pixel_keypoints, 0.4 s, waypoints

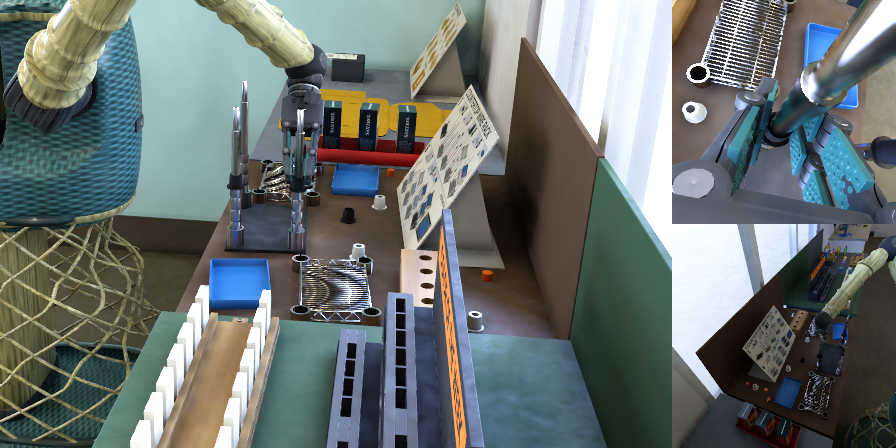R -72 -101 1791, -5 94 -33, -100 -5 1, 24. Base. Camera 753, 5 -93 -38

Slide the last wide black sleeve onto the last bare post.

R466337500477423500447420500 B500500500
